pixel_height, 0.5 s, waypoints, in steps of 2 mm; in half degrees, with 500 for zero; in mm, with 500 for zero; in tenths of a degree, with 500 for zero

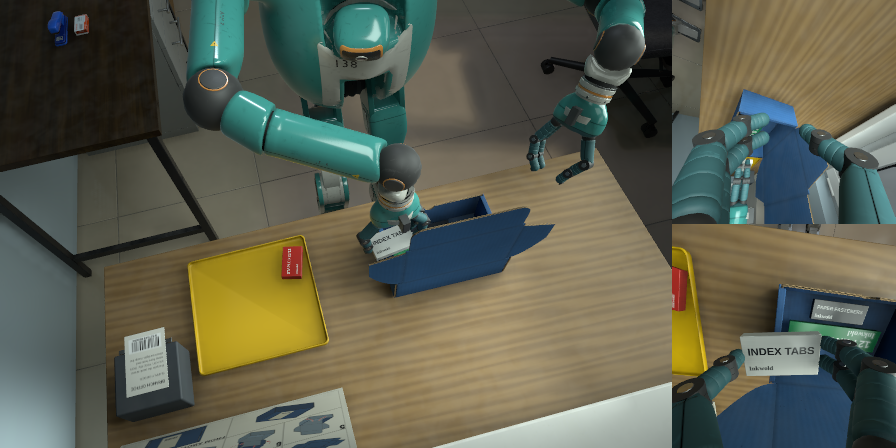R 56 873 443, 0 100 0, 92 0 39, 79, tips 0 -52 145, 12 45 146, -12 45 146. L 358 816 551, -28 87 -40, 65 -14 -75, 33, tips 0 26 146, 12 -24 147, -12 -24 147. Base. Camera 1774, -5 88 48, 100 6 0

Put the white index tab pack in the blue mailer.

R439233438500519500485t500511500i500492500m500491500 L549168478500500500500t500500500i500500500m500500500
